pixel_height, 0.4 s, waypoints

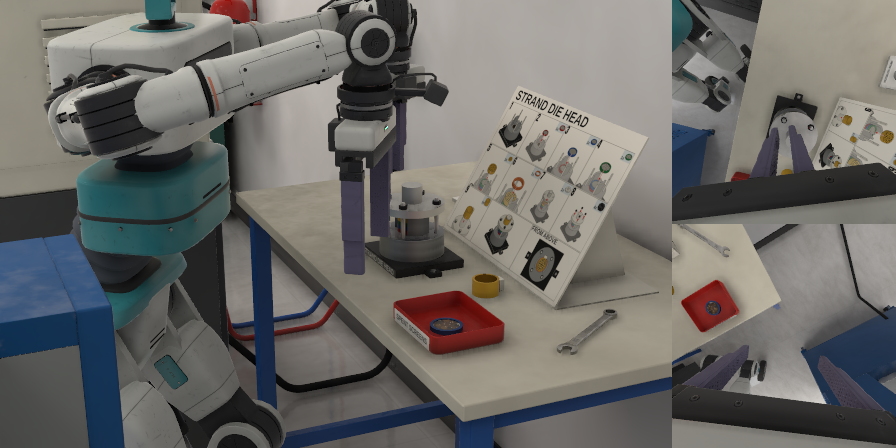R 31 480 1320, 0 100 0, -26 0 -97, 128. L 86 534 1870, 0 100 0, 70 0 72, 19. Base. Camera 706, -1 32 95, 100 2 0

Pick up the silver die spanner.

R366245225500500500500 L391164173500500500500 B537497405
